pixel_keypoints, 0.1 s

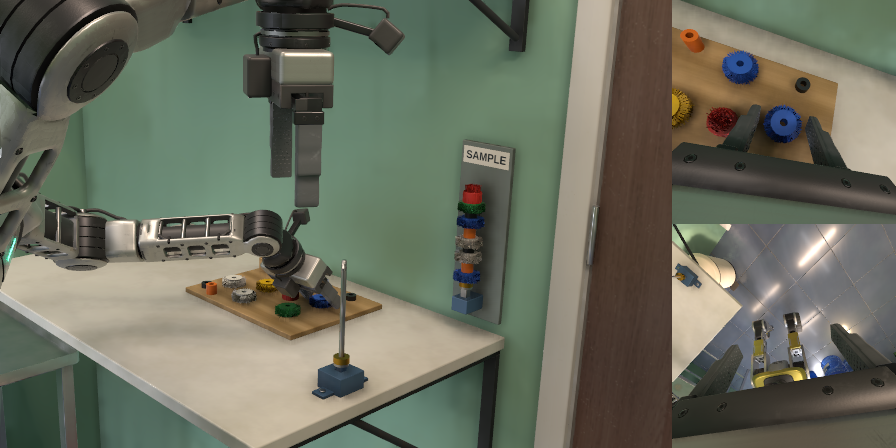R -40 -43 800, -3 96 27, 24 27 -93, 110. L -26 129 1518, 44 55 71, 76 19 -62, 57. Base. Camera 1402, 3 -96 -27

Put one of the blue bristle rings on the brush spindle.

L453555500492610508477603492 B500500500
